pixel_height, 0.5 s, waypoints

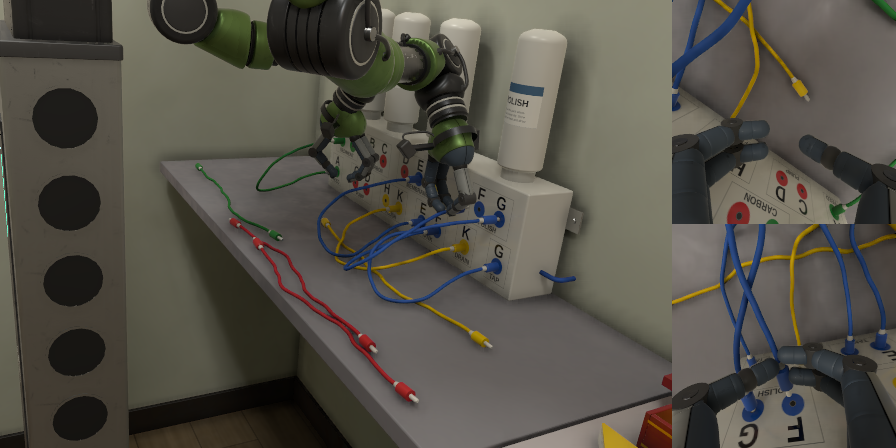R 207 320 990, 11 99 5, -35 -1 94, 3, tips 0 -13 129, 12 3 131, -12 11 131. L 45 343 1222, 10 99 4, -88 7 47, 26, tips 0 22 129, 12 -21 130, -12 -21 131. Base. Camera 436, 3 34 94, 100 -9 0

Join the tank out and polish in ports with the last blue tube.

R455213114500500500497t500506496i500495497m500496498 L343178093500500500501t500501500i500500500m500500500 B500500500
